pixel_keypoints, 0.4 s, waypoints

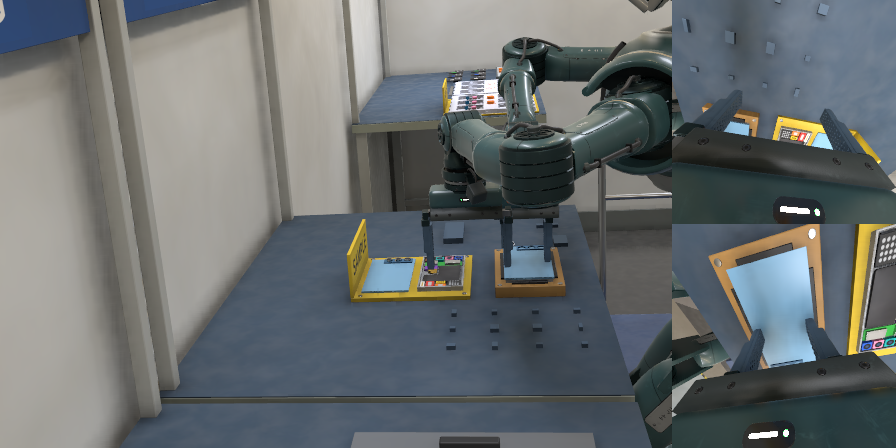R 339 55 1644, 8 96 28, -98 3 18, 58. L 212 57 1479, 9 95 29, -98 4 17, 110. Base. Camera 592, -9 -95 -29

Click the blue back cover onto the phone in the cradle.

R687444500711541500666542501 L626445500589555500671551500 B500500500
